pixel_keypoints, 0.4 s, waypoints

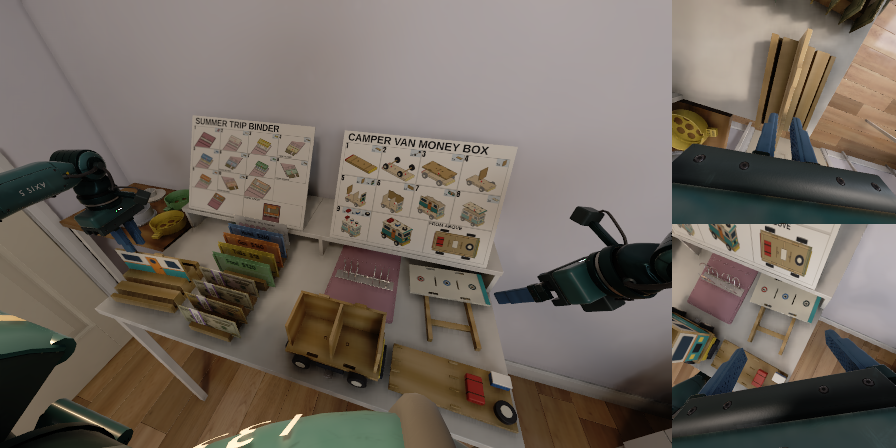R 351 116 445, -19 38 90, 93 -22 29, 110. L -505 50 607, 1 79 61, -16 61 -78, 18. Base. Head 16 39. Camera 569, 0 -78 -62

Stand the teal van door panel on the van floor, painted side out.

R766574499 L282491544301553542313537540 B500500500 E500500
